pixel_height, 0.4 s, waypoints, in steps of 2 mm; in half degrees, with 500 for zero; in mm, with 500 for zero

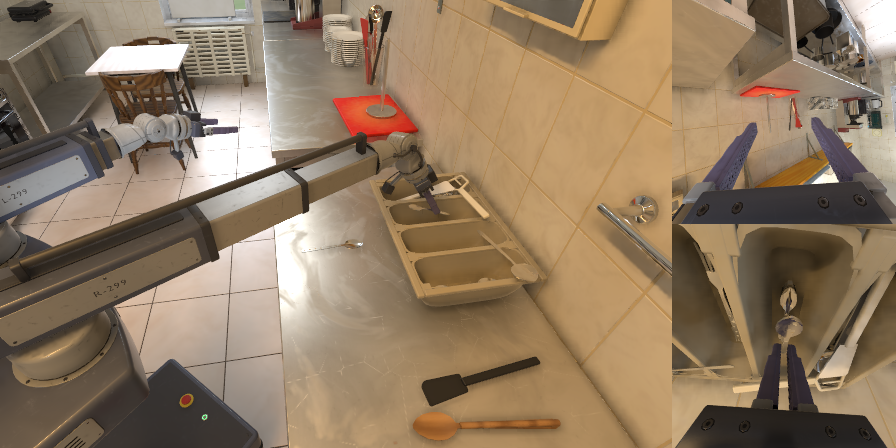R 281 636 805, 51 86 9, -17 0 99, 8. L -339 514 1049, 54 34 77, -82 0 58, 80. Camera 1604, 1 66 76, 100 -1 0

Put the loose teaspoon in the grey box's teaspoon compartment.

R443207482500500502492 L223125545
